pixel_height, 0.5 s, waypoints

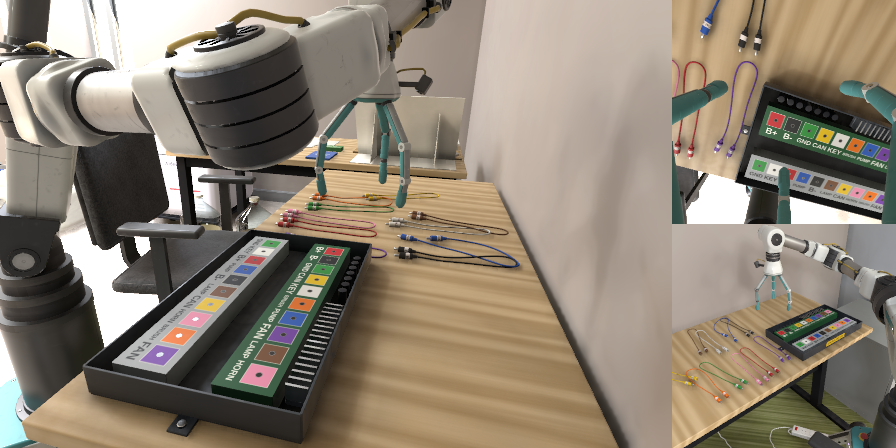R 59 186 658, 0 100 0, -42 0 -91, 141, tips 0 -77 199, 67 39 200, -67 39 200. Base. Camera 346, 1 36 93, 100 -2 0

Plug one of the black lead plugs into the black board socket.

R375195144500491500473t500516500i487492499m513492499
